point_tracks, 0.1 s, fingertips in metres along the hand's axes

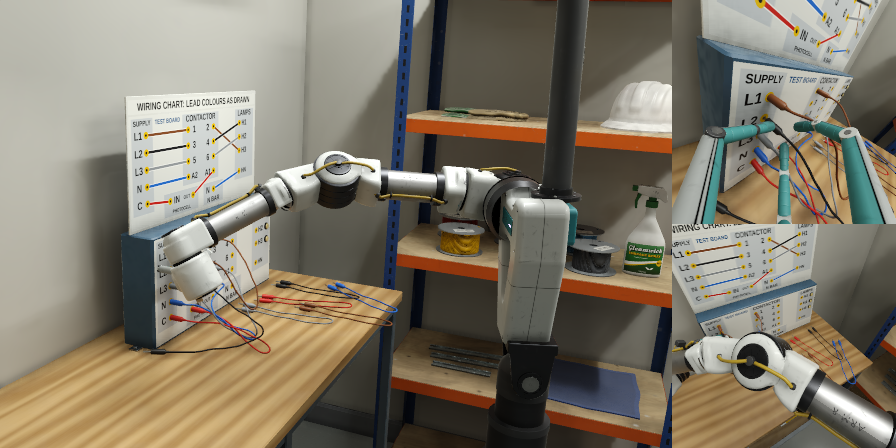R -347 114 1531, -28 4 96, 94 18 27, 32, tips 0 -23 199, 19 12 199, -19 11 199. Base. Camera 1525, 5 -97 -24
0: (190.3, 273.3, 1.416)
1: (175.3, 269.7, 1.524)
2: (197.8, 273.4, 1.538)
3 thumb: (0.000, -0.023, 0.199)
4 index: (0.019, 0.012, 0.199)
5 middle: (-0.019, 0.011, 0.199)
base: (0.000, 0.000, 0.000)

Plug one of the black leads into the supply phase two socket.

0: (190.4, 273.3, 1.416)
1: (176.1, 269.9, 1.525)
2: (197.3, 273.3, 1.538)
3 thumb: (0.000, -0.020, 0.199)
4 index: (0.018, 0.011, 0.200)
5 middle: (-0.019, 0.011, 0.200)
